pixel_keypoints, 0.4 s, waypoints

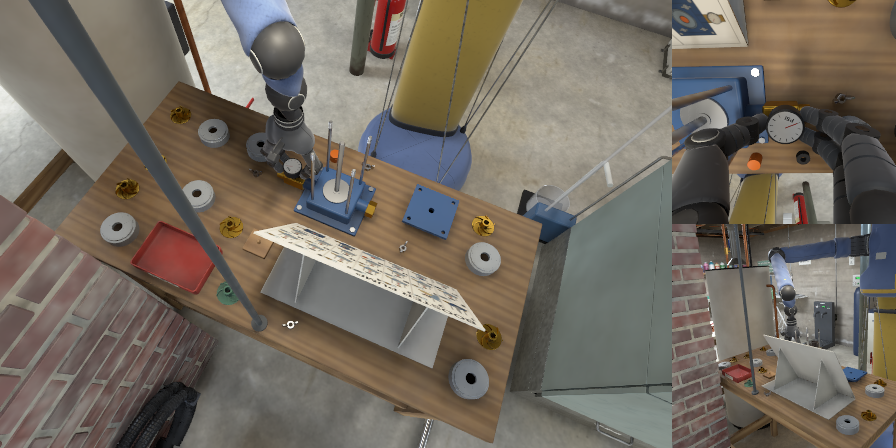R -105 -139 961, -5 41 91, -88 -45 15, 39, tips 0 -31 177, 15 30 178, -15 29 178. Base. Camera 900, 6 -41 -91

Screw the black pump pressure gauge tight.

R453370499458426495453405503t500526490i500480494m500483495 B500500500
